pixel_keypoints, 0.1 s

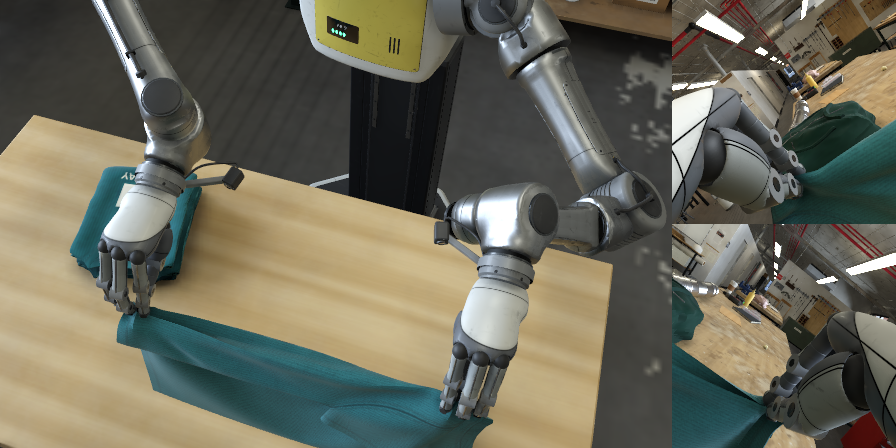R -253 103 901, -16 92 36, -26 31 -91, 0, tips 17 44 134, 25 51 135, 7 54 136, -11 51 131. L 140 207 822, -17 92 36, 26 -31 91, 0, tips 17 -42 135, 26 -55 136, 6 -54 137, -11 -51 131. Base. Camera 1908, 0 -60 -80

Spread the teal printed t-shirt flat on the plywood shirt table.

R320487529318605532309617528t505538479i492478489m498486492r500500500 L645622532621744532620758533t506458477i492525488m499514492r500500500
